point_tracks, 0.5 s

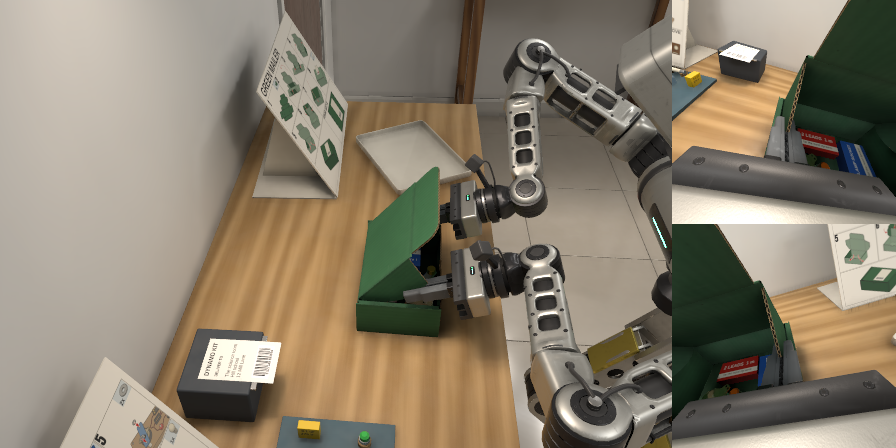R 149 -8 1147, -92 19 34, 15 -62 77, 2. L 125 114 1003, -92 22 31, 10 -66 74, 2. Base. Camera 1688, -3 -76 -64
0: (477.5, 205.7, 1.106)
1: (413.6, 222.2, 1.138)
2: (414.2, 215.0, 1.155)
10: (483.5, 278.2, 0.965)
11: (410.8, 287.2, 1.011)
12: (410.8, 297.1, 0.995)
base: (0.000, 0.000, 0.000)

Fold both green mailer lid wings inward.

0: (476.5, 205.8, 1.107)
1: (412.7, 224.8, 1.136)
2: (413.7, 213.7, 1.162)
10: (482.9, 278.2, 0.966)
11: (410.3, 287.7, 1.012)
12: (410.3, 296.7, 0.997)
